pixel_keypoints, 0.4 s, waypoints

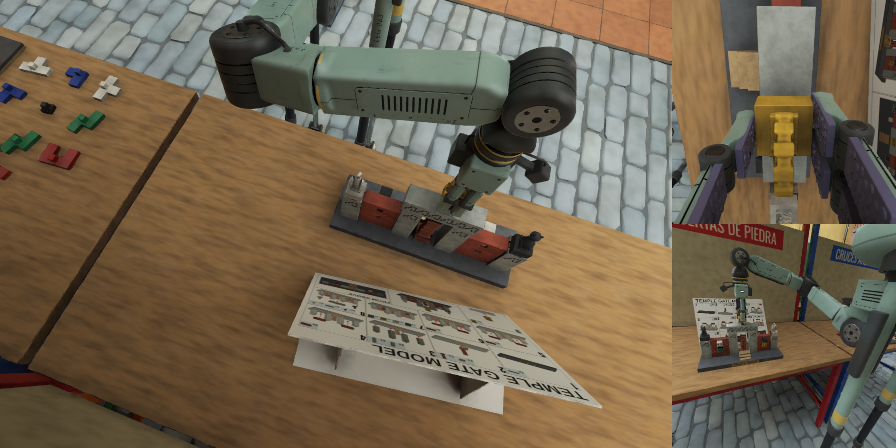R 204 -50 605, -5 36 93, -34 87 -36, 35. Base. Camera 761, 5 -36 -93

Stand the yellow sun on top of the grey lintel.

R647402509618441504614475510 B500500500
